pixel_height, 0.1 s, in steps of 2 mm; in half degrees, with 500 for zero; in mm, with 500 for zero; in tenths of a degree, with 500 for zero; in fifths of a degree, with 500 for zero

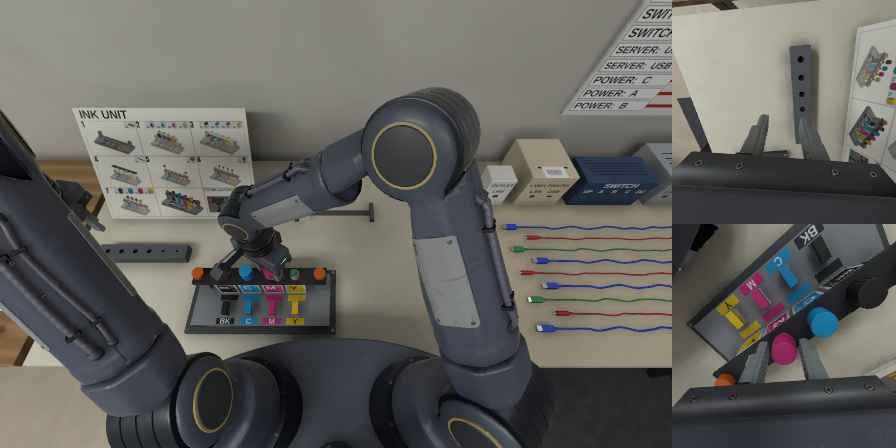R -146 636 285, 0 100 0, -85 0 53, 38. L -525 574 336, 0 100 0, 18 0 98, 38. Base. Head 0 57. Camera 1546, 0 84 54, 100 0 0

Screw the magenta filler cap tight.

R269269455500441500500 L090235486 B500500500
